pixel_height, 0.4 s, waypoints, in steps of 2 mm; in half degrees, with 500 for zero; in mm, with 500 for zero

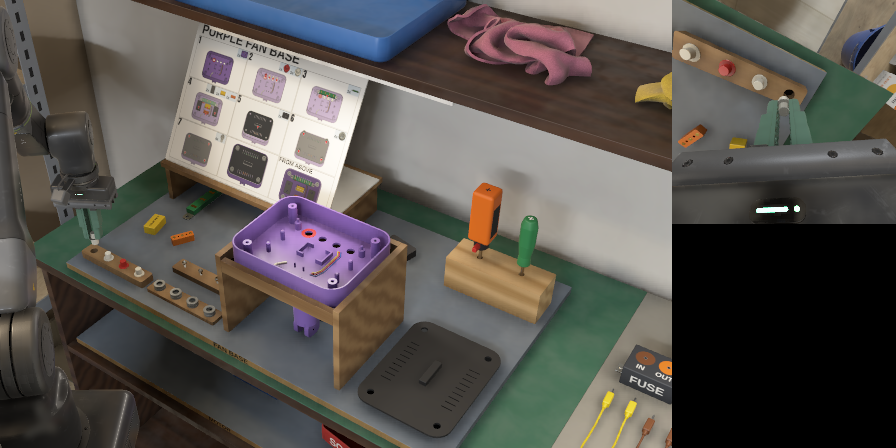R -485 1047 1349, 0 100 0, -100 0 9, 10. Camera 1908, 0 61 79, 100 1 0

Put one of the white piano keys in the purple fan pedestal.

R148211468500500500490
